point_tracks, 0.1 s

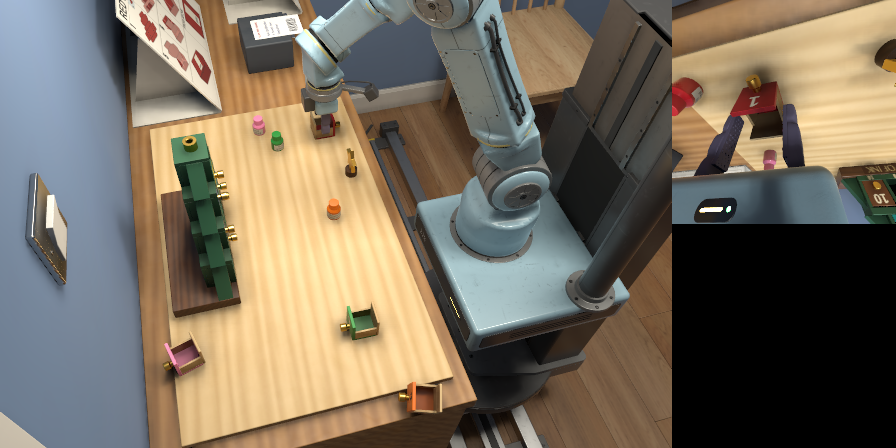R -23 -200 1197, 0 61 79, 26 77 -59, 48. Camera 1678, 0 -61 -79
0: (322.8, 77.8, 1.102)
1: (319.8, 114.1, 1.218)
2: (328.1, 136.6, 1.177)

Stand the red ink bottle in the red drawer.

0: (323.9, 62.7, 1.077)
1: (319.7, 101.6, 1.192)
2: (328.1, 124.0, 1.152)
